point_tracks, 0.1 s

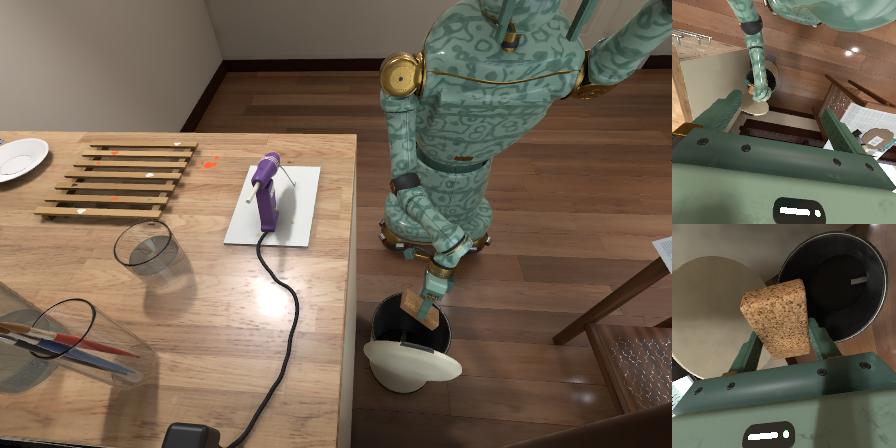R 234 224 902, -23 85 47, 27 -40 87, 61. L 348 -332 576, 5 62 79, 100 3 -9, 110. Camera 1381, -5 -62 -78
0: (437.6, 270.7, 0.846)
1: (420.5, 315.1, 0.867)
2: (421.9, 296.6, 0.938)
10: (571.2, -56.7, 0.481)
11: (575.5, 31.1, 0.570)
12: (496.9, 32.4, 0.581)

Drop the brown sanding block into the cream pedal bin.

0: (432.4, 280.4, 0.887)
1: (417.4, 321.0, 0.916)
2: (418.2, 304.0, 0.977)
10: (571.3, -56.8, 0.481)
11: (575.6, 31.0, 0.570)
12: (497.0, 32.3, 0.581)
